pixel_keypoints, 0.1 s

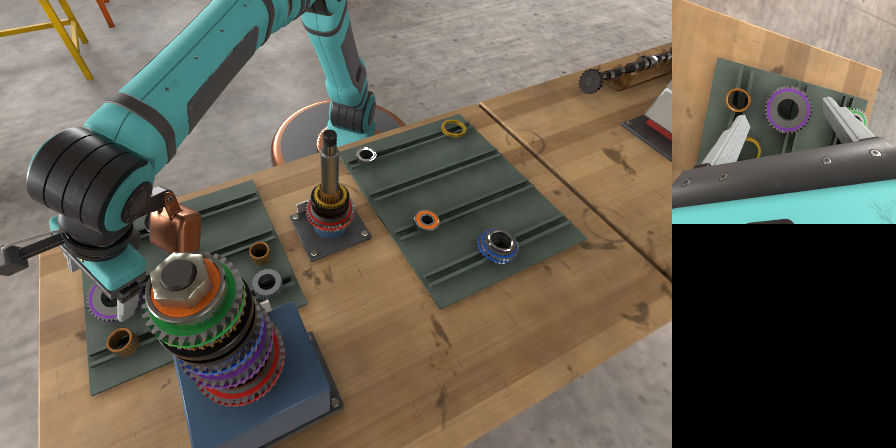R -333 90 509, -43 59 69, -74 -66 11, 93. Camera 559, 1 -58 -82

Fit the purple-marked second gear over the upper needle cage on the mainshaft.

R263529514292637512239558511
